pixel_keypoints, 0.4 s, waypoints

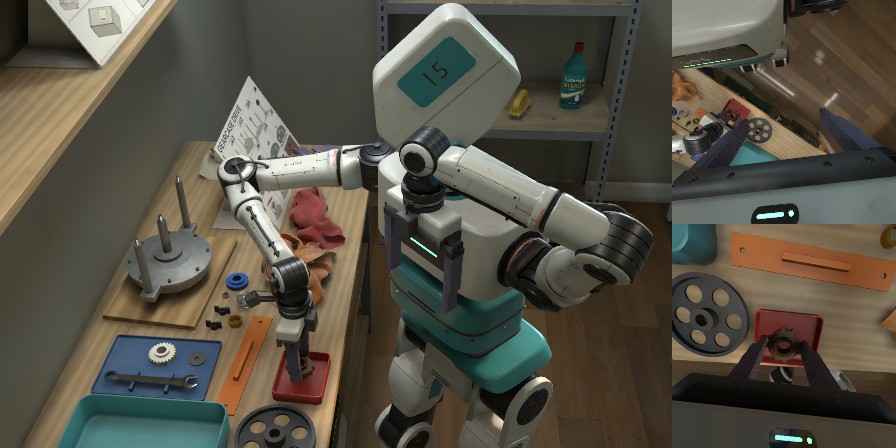R -79 308 1700, 4 80 60, 21 -60 78, 61. L 143 97 1319, 4 79 61, 60 47 -65, 128. Base. Camera 1330, -4 -79 -61

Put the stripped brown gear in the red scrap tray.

R462663514462738515470702511
